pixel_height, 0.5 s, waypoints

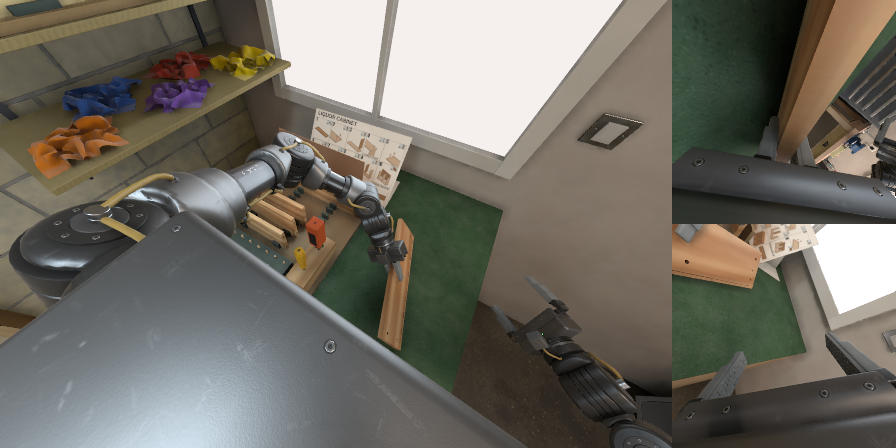R 457 581 174, -6 35 93, 31 -88 35, 110. L 197 697 274, 39 73 -56, 78 -59 -23, 16. Base. Head 34 55. Camera 766, 0 82 57, 100 0 0

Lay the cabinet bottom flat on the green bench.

R513295185 L389275060502500506533 B500500500
